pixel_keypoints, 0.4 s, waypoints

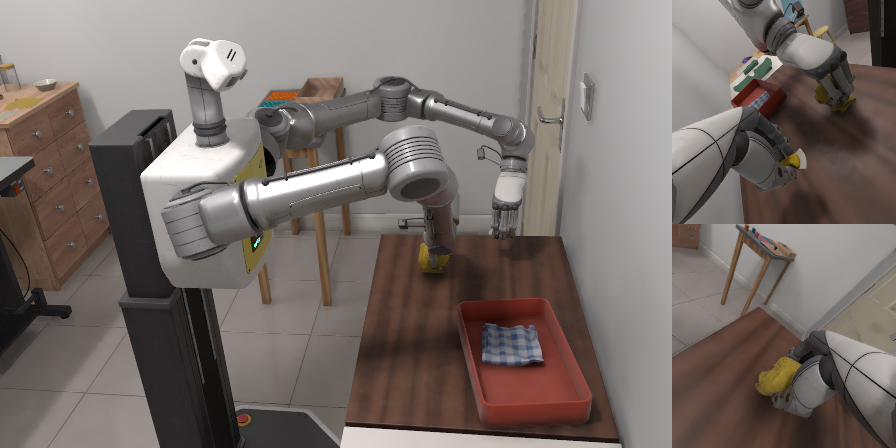R 239 86 1602, 8 87 49, 9 -50 86, 19, tips 15 32 134, 25 67 135, 7 67 136, -11 62 131. L 409 18 1617, 7 88 47, 33 -46 83, 14, tips 16 -34 135, 25 -64 135, 7 -64 135, -11 -58 132. Base. Camera 1681, -8 -88 -47

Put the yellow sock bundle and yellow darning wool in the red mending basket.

R595452481596523484595513480t500502500i500499500m500498500r500499500 L665444500663506498662513502t500498500i500501500m500501500r500500500 B500500500
